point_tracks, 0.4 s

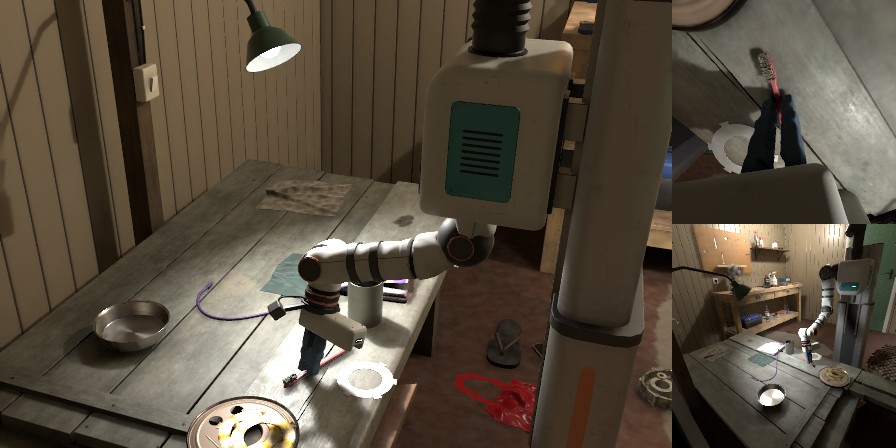R -53 261 1341, -20 95 24, -72 -31 62, 11. Camera 851, 0 -90 -45
0: (319.0, 303.9, 1.312)
1: (312.0, 367.3, 1.331)
2: (300.3, 360.1, 1.350)

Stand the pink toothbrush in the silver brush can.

0: (319.2, 288.3, 1.298)
1: (310.1, 351.4, 1.320)
2: (302.5, 346.9, 1.333)
